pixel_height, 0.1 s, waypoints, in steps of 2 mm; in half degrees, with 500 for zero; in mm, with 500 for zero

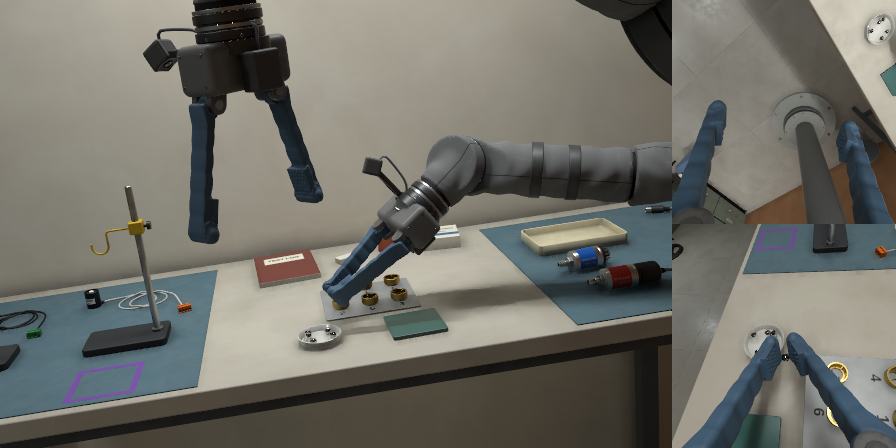R -46 375 991, -78 57 -25, -30 -1 95, 8. L -98 176 713, 0 100 0, 67 0 75, 124. Camera 1228, -4 27 96, 99 13 0

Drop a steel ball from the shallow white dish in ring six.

R361277424500500500499 L258209526500500500500
